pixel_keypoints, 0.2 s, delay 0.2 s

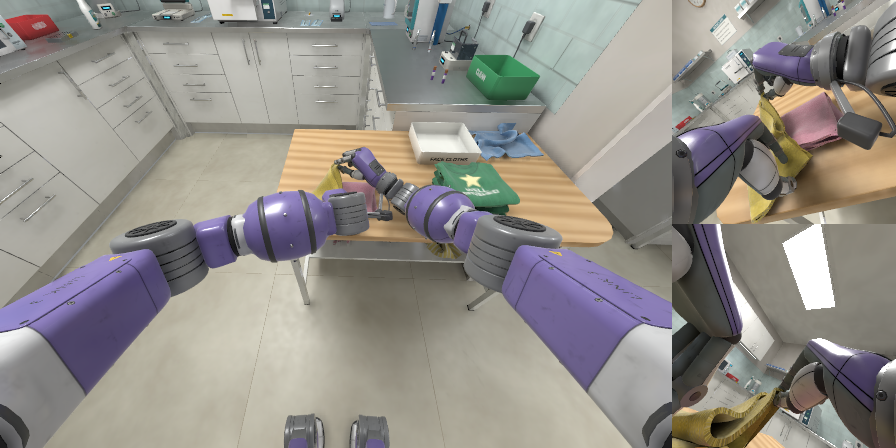R 9 -174 651, -70 -21 68, -32 -77 -56, 0, tips 15 38 125, 16 53 126, 6 45 63, -10 43 56. L 9 -17 627, -4 49 87, 21 86 -47, 12, tips 15 -28 124, 15 -66 125, 7 -44 74, -10 -40 66. Base. Head 0 52. Camera 1310, 0 -62 -78

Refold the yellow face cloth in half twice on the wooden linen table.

Rt500513495i502486495m500499501r500499500 L505455514t500500500i500500500m500500500r500500500 B500500500
